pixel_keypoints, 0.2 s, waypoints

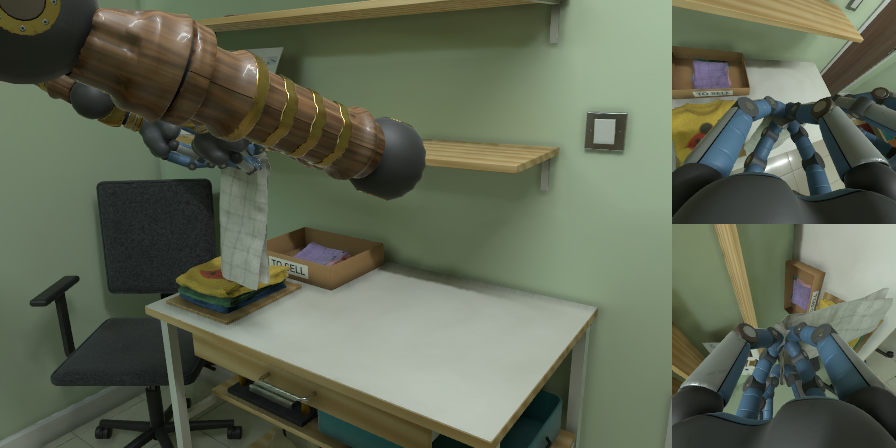R -174 -143 1211, 36 27 89, -83 53 18, 2, tips 0 -11 177, 13 3 178, 2 11 177, -11 -2 177. L -251 -157 1270, 84 33 43, 51 -75 -41, 2, tips 0 12 177, 11 3 175, -2 -10 176, -13 -1 177. Base. Camera 617, -4 -96 -28

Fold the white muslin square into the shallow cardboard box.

R387363499420395500414401499t500521485i468497477m498469477r531502477 L335360500388389501384397499t500480486i474497481m502528479r531501478 B537522500
